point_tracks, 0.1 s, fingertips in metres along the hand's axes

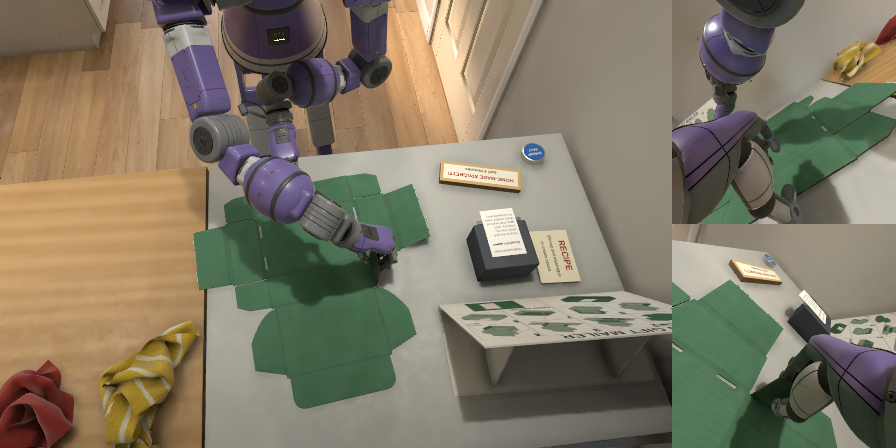R 83 76 1059, 4 60 80, 98 -17 7, 10, tips 15 33 124, 21 58 126, 4 60 126, -12 60 122. L -124 -102 1168, 9 77 63, -20 -61 77, 30, tips 16 -16 107, 16 -78 108, 6 -44 75, -10 -40 66. Base. Camera 1030, -1 -46 -89
0: (373.6, 225.2, 0.963)
1: (365.8, 258.5, 1.058)
2: (379.2, 256.2, 1.060)
3 thumb: (0.015, 0.033, 0.124)
4 index: (0.021, 0.058, 0.126)
5 middle: (0.004, 0.060, 0.126)
6 ring: (-0.012, 0.060, 0.122)
10: (276.2, 138.1, 1.092)
11: (283.0, 176.0, 1.187)
12: (285.4, 187.0, 1.148)
13 thumb: (0.016, -0.016, 0.107)
14 index: (0.016, -0.078, 0.108)
15 middle: (0.006, -0.044, 0.075)
16 ring: (-0.010, -0.040, 0.066)
base: (0.000, 0.000, 0.000)

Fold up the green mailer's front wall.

0: (373.6, 225.2, 0.963)
1: (367.7, 258.2, 1.059)
2: (377.2, 256.6, 1.060)
3 thumb: (0.015, 0.037, 0.124)
4 index: (0.021, 0.051, 0.126)
5 middle: (0.004, 0.055, 0.126)
6 ring: (-0.012, 0.054, 0.122)
10: (276.2, 138.1, 1.092)
11: (283.0, 176.1, 1.187)
12: (285.4, 187.0, 1.149)
16 ring: (-0.010, -0.040, 0.067)
